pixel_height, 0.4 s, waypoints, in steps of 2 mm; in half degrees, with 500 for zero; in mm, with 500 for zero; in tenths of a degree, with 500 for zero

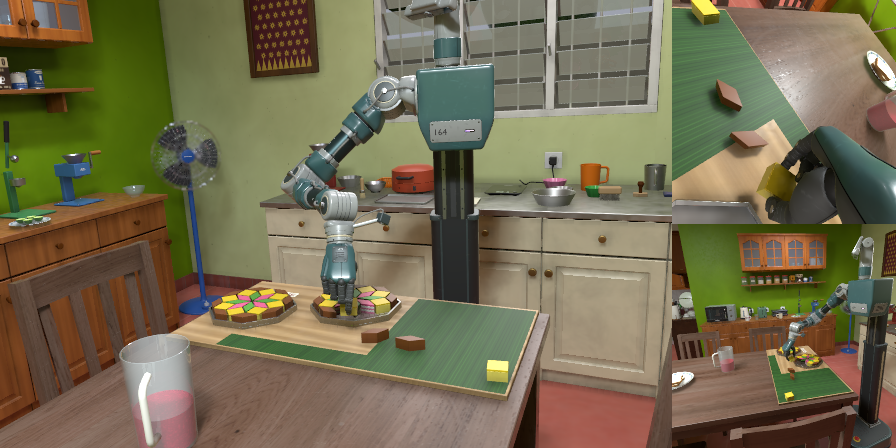R 0 465 1214, 1 97 22, -8 22 -97, 20, tips 15 23 124, 15 70 125, 7 44 71, -10 40 63, -22 39 57. Base. Camera 1302, -1 22 97, 100 6 0

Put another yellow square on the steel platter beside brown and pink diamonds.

R344294418511466500496t500503500i500497499m500500501r500500500l500500500 B500500500
